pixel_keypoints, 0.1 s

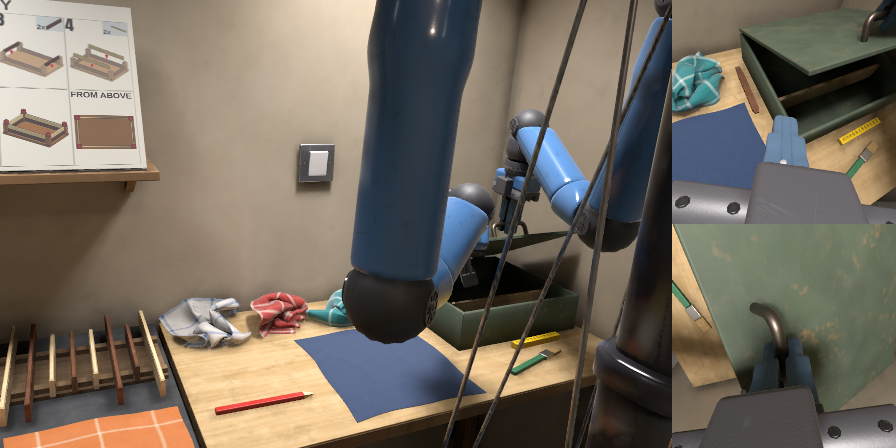R 381 6 1261, -10 93 34, -41 -35 84, 10. L 222 52 1078, 8 35 93, 99 9 -12, 0. Base. Camera 549, 5 -96 -26

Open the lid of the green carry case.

R677409507667488514661483507 L623507500620540500610538500 B500500500
